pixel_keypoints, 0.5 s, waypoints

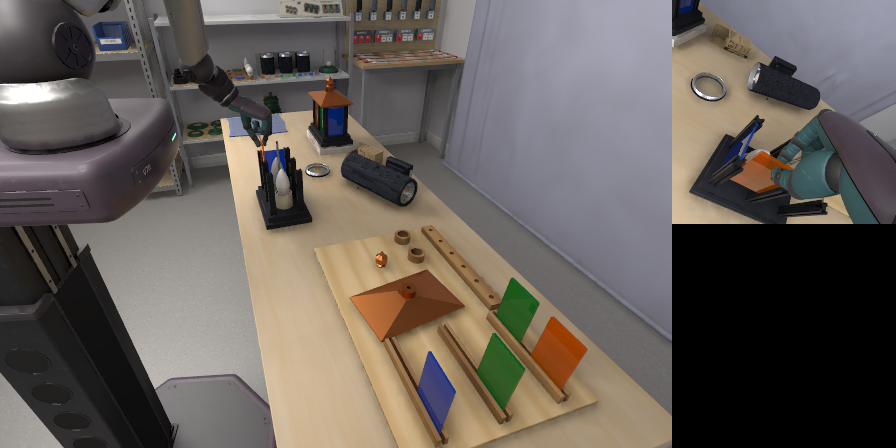R -204 -223 999, 5 82 57, 96 -19 19, 0, tips 15 40 124, 16 55 126, 7 45 65, -10 41 58, -22 41 53. Base. Camera 578, 1 -83 -56

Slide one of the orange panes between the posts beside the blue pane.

R418338529423402527430400527t501507498i501493498m500500500r500500500l501500500 B500500500
